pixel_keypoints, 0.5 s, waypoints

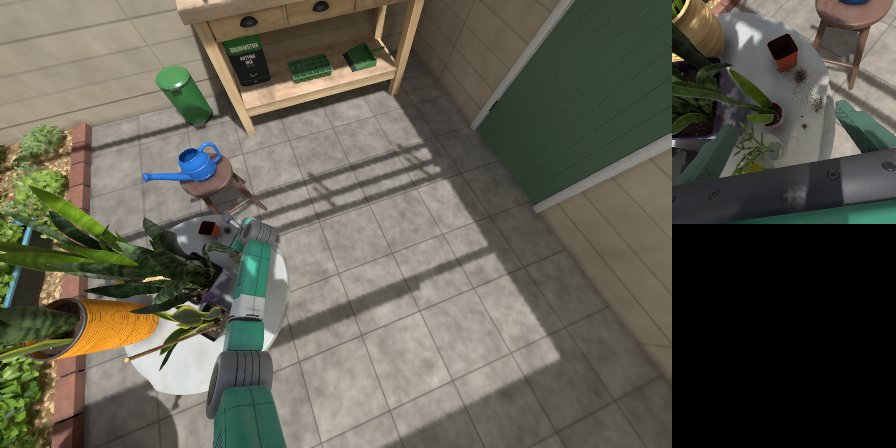R -360 44 814, -63 6 77, 33 -88 34, 110. Camera 1529, 0 -36 -93

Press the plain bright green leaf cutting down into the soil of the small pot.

R410516513391543510409491513
